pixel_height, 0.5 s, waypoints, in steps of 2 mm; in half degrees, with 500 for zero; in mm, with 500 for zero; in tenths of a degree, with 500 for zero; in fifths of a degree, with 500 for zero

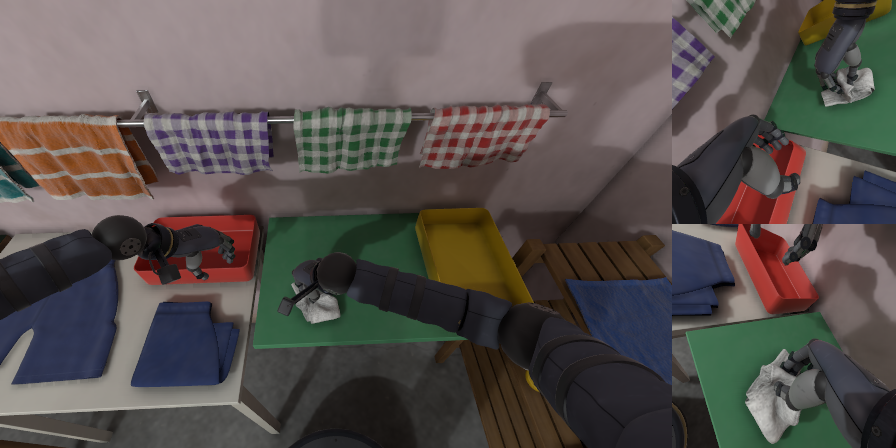R -61 674 336, 6 99 -8, -61 10 78, 5, tips 16 40 123, 21 60 126, 4 60 125, -13 55 122, -27 56 109. L -270 591 371, 0 100 0, -67 0 -74, 46, tips 15 -16 124, 21 -78 125, 4 -77 125, -13 -78 121, -28 -80 109. Base. Head 0 50. Camera 1534, 0 77 64, 100 0 0

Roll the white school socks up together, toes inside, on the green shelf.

R312285448505498504495t501515494i500487496m500495498r500499500l500499500 L215265471500500500499t500500500i500500500m500500500r500500500l500500500 B500500500 E501500
